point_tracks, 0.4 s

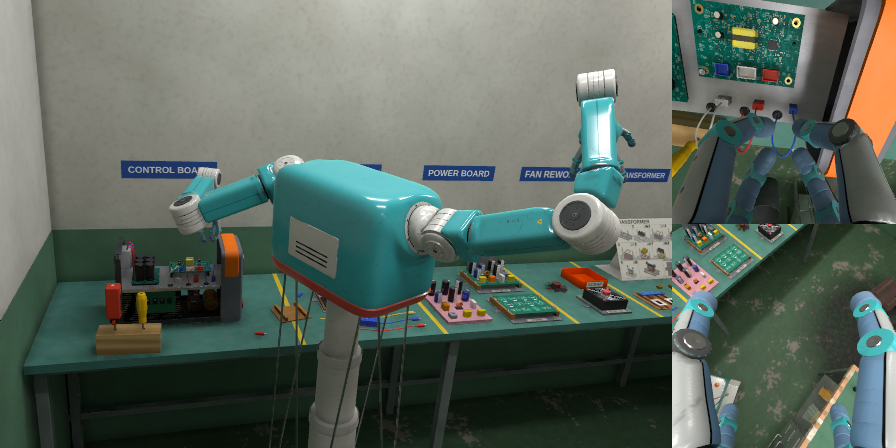R 603 -148 1269, 39 57 72, 30 66 -69, 126, tips 0 -73 123, 72 0 123, 0 72 123, -72 0 123. L -447 46 1955, -9 94 32, 38 -26 89, 24, tips 0 19 123, 19 0 124, 0 -19 123, -19 0 124. Base. Camera 1011, 8 -94 -32
0: (598.2, 120.6, 1.182)
1: (581.7, 139.7, 1.319)
2: (622.1, 177.3, 1.218)
3: (0.000, -0.073, 0.123)
4: (0.072, 0.000, 0.123)
5: (0.000, 0.072, 0.123)
6: (-0.072, 0.000, 0.123)
10: (207.5, 203.4, 1.917)
11: (210.5, 234.5, 1.975)
12: (203.2, 238.1, 1.936)
13: (0.000, 0.019, 0.123)
14: (0.019, 0.000, 0.124)
15: (0.000, -0.019, 0.123)
16: (-0.019, 0.000, 0.124)
base: (0.000, 0.000, 0.000)

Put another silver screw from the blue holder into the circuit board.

0: (598.2, 120.6, 1.182)
1: (581.7, 139.7, 1.319)
2: (622.1, 177.3, 1.219)
10: (236.8, 201.9, 1.925)
11: (239.5, 233.0, 1.982)
12: (232.2, 236.5, 1.943)
